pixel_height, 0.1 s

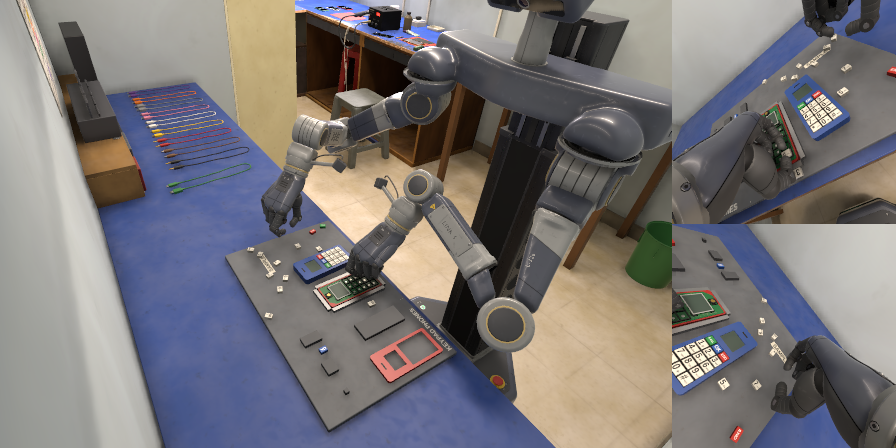R -92 610 756, 1 100 0, -56 1 -83, 10, tips 18 29 107, 18 65 108, 6 44 74, -10 40 66, -22 39 60. L 94 651 659, 0 100 3, 84 -1 55, 4, tips 18 -32 107, 19 -58 108, 6 -45 63, -10 -43 56, -22 -42 51. Base. Camera 673, 3 61 79, 100 -4 0

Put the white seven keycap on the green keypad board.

R293238037500534500497t499499499i500497500m500500500r500500500l501500500 L365269039500503501501t500500500i499498500m500502507r500503505l500501504
